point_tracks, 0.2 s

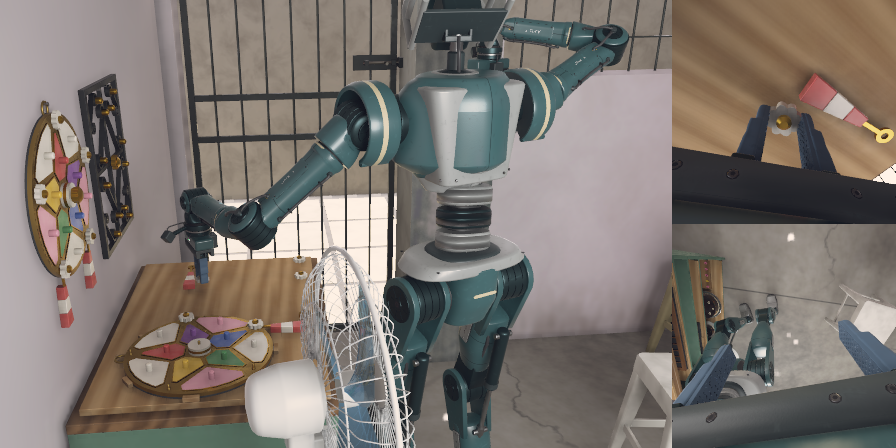R 418 -338 1772, 1 94 34, 89 -17 42, 110. L -352 136 1667, 0 94 35, -46 -31 83, 30. Base. Camera 753, -1 -94 -34
0: (487.7, 57.8, 1.730)
1: (465.9, 104.0, 1.745)
2: (502.9, 100.0, 1.799)
10: (197.3, 232.3, 1.625)
11: (198.3, 271.3, 1.688)
12: (203.6, 278.5, 1.646)
base: (0.000, 0.000, 0.000)

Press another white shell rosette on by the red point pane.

0: (487.7, 57.8, 1.730)
1: (465.9, 104.0, 1.744)
2: (502.9, 100.0, 1.799)
10: (189.0, 230.3, 1.582)
11: (191.5, 272.8, 1.631)
12: (195.0, 275.3, 1.616)
